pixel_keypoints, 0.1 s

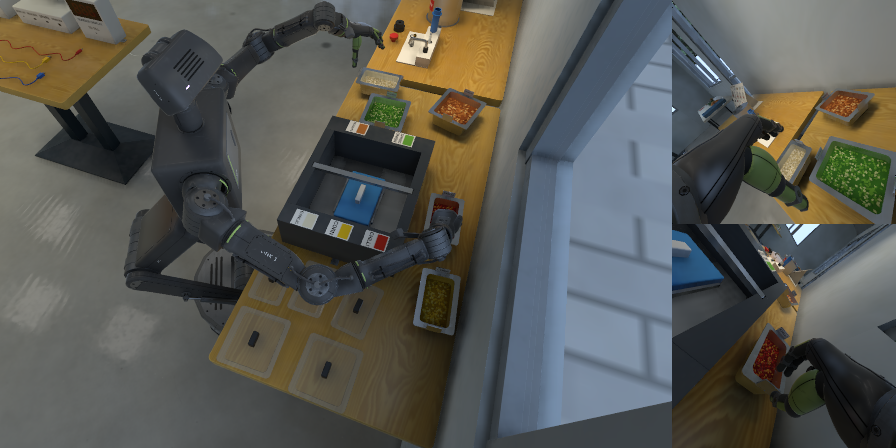R 311 25 1127, 32 40 86, 27 -91 32, 30, tips 15 24 124, 24 69 125, 7 69 125, -10 40 66, -22 39 60. L 111 -585 1336, 28 50 82, -80 59 -9, 96, tips 15 12 123, 21 -106 124, 4 -106 125, -13 -107 122, -28 -104 102. Base. Camera 1065, -1 -54 -84

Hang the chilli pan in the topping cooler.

R601487503602526501606499504t500500500i500499500m500500500r500500500l500500500 L523199500 B500500500
